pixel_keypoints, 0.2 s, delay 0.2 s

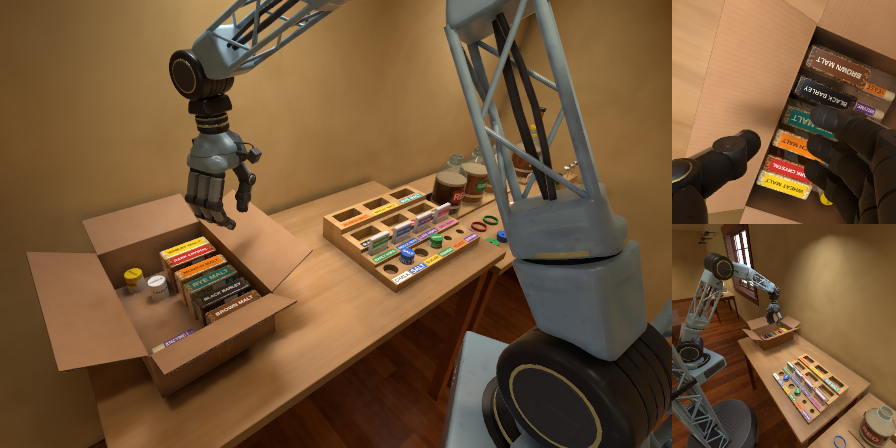R -230 -30 773, 2 86 51, -50 46 -74, 43, tips 0 -34 176, 30 32 178, 0 32 178, -30 33 178. Base. Camera 667, 5 -84 -54

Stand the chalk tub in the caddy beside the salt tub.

R344408465364474482363497475t500501500i500500500m500500500r500500500 B500500500
